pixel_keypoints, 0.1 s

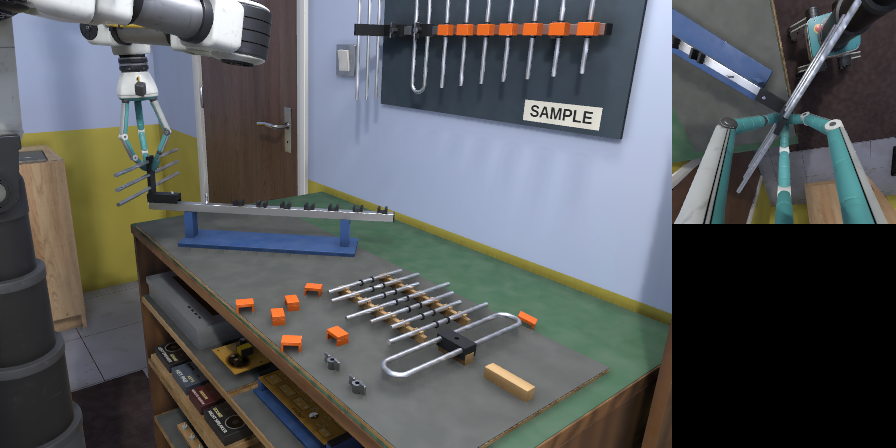R -423 -133 1234, 4 95 30, -99 1 11, 4, tips 0 -11 201, 6 4 200, -6 4 200. Base. Camera 453, 2 -95 -32

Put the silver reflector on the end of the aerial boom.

R305331501320411500307412501t500518494i491487495m509487495 B500500500
